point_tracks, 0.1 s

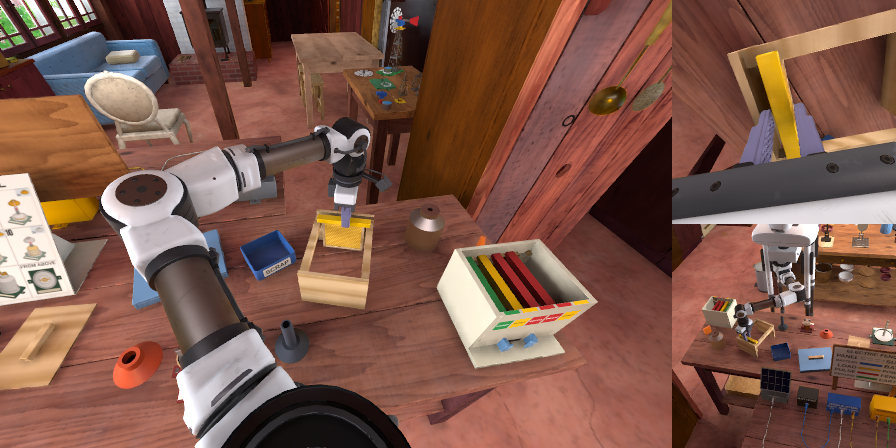R 27 -14 692, 0 71 70, -16 69 -71, 24. Base. Camera 599, 0 -71 -70
0: (347.1, 179.2, 0.608)
1: (346.5, 211.8, 0.708)
2: (344.3, 223.3, 0.676)
base: (0.000, 0.000, 0.000)

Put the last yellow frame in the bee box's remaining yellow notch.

0: (347.1, 179.1, 0.608)
1: (346.3, 212.5, 0.705)
2: (344.5, 222.4, 0.678)
